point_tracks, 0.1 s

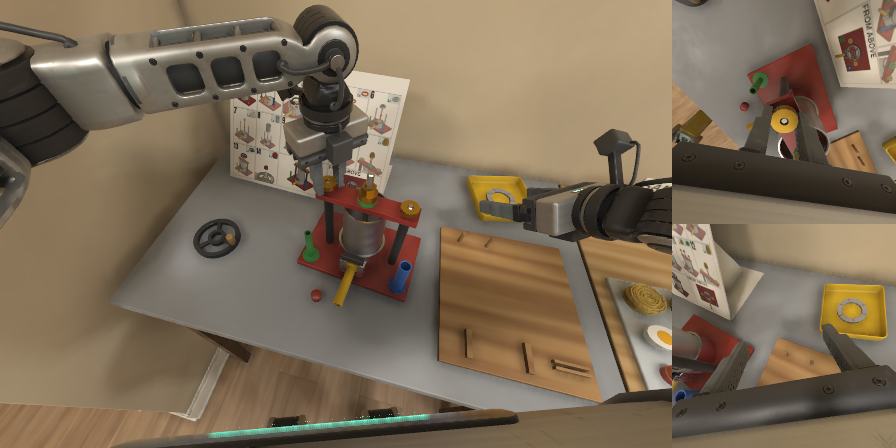R 306 -41 467, -22 -19 96, 95 -25 18, 89. L -13 -70 460, 0 59 81, 86 -41 31, 28. Base. Head -4 54. Camera 528, 0 -59 -80
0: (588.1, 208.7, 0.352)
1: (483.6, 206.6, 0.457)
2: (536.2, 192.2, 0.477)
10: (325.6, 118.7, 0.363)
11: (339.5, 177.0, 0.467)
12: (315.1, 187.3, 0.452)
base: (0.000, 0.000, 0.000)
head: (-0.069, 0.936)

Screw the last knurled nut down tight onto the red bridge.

0: (587.9, 208.5, 0.352)
1: (483.5, 206.5, 0.458)
2: (536.1, 192.1, 0.477)
10: (326.2, 119.1, 0.364)
11: (333.2, 182.0, 0.461)
12: (321.6, 182.0, 0.461)
